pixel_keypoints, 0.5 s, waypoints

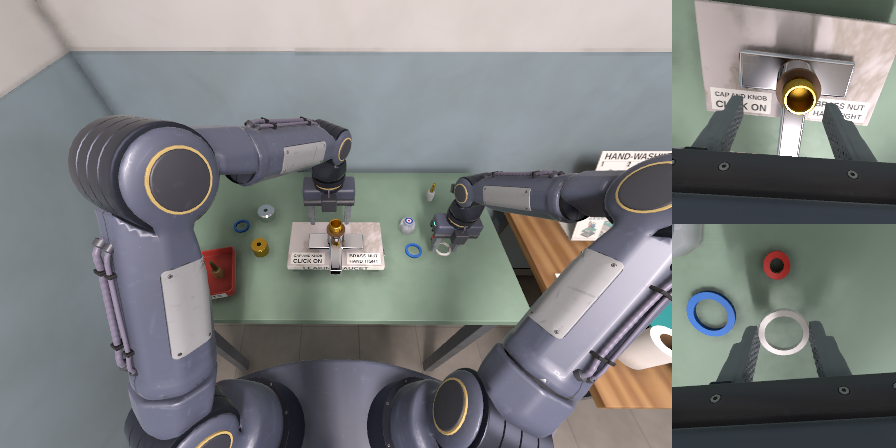R 302 64 772, 0 61 79, 100 1 0, 45. L -15 -13 682, 0 61 79, 100 -1 1, 72. Base. Head 0 52. Camera 693, 0 -61 -79

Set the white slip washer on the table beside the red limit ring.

R629505534604541530624542530 L500454554517503545482502547 B500500500 E500500
